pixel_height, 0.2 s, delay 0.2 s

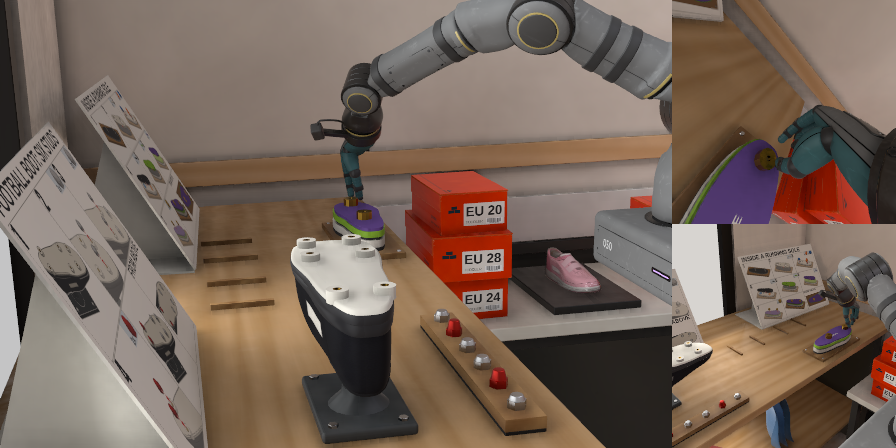R 18 333 1598, 1 100 0, -10 0 99, 8, tips 2 27 102, 13 58 105, 5 36 62. Base. Camera 396, -1 23 97, 100 3 0

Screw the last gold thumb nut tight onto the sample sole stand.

R351197061500461501514t517487503i500502500m500500501 B500500500
